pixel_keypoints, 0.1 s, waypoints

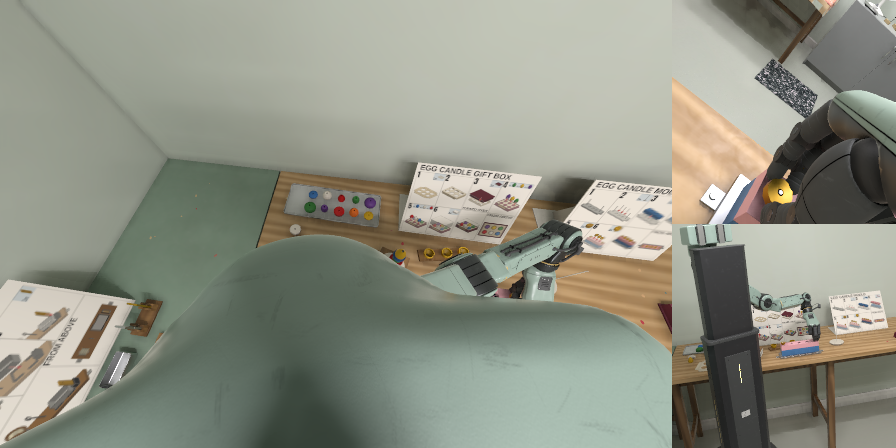R 605 244 752, 0 44 90, -8 90 -44, 19, tips 20 36 149, 31 75 150, 8 74 150, -13 52 68. Base. Camera 1684, 0 -44 -90

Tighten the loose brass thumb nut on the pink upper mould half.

R708597500674596503682618497t500499500i500501500m500500500r500500500 B500500500
